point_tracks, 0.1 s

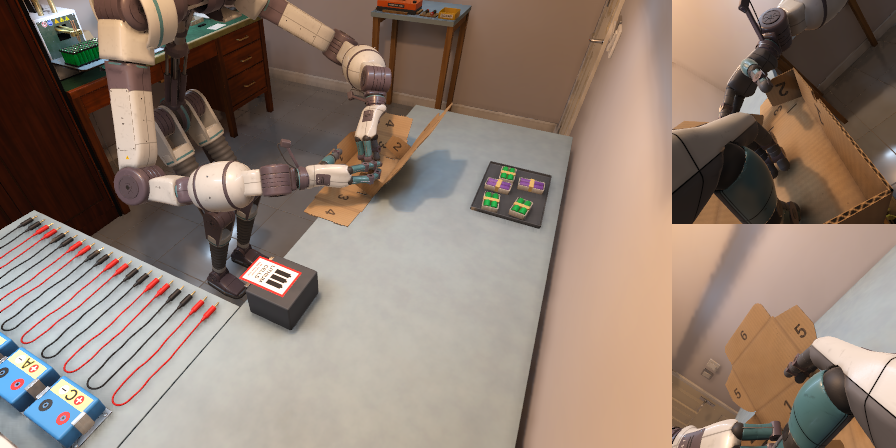R 61 -188 1192, 59 -44 68, 81 39 -45, 118, tips 21 -11 153, 30 127 154, 6 129 154. L 122 -210 1326, 27 81 52, 39 -59 71, 45, tips 21 -25 153, 30 -90 154, 6 -90 155. Base. Camera 1582, -1 -75 -66
0: (331.5, 173.7, 1.111)
1: (336.7, 151.8, 1.223)
2: (375.7, 166.8, 1.161)
3: (0.021, -0.011, 0.153)
4: (0.030, 0.127, 0.154)
5: (0.006, 0.129, 0.154)
10: (363.7, 124.6, 1.263)
11: (375.4, 154.3, 1.349)
12: (369.1, 163.7, 1.303)
13: (0.021, -0.025, 0.153)
14: (0.030, -0.090, 0.154)
15: (0.006, -0.090, 0.155)
base: (0.000, 0.000, 0.000)

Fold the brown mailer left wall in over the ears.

0: (327.4, 175.5, 1.116)
1: (331.1, 154.4, 1.230)
2: (370.5, 166.1, 1.169)
4: (0.030, 0.127, 0.155)
5: (0.005, 0.126, 0.154)
10: (362.9, 128.1, 1.269)
11: (374.9, 156.5, 1.358)
12: (368.1, 167.0, 1.310)
14: (0.033, -0.097, 0.156)
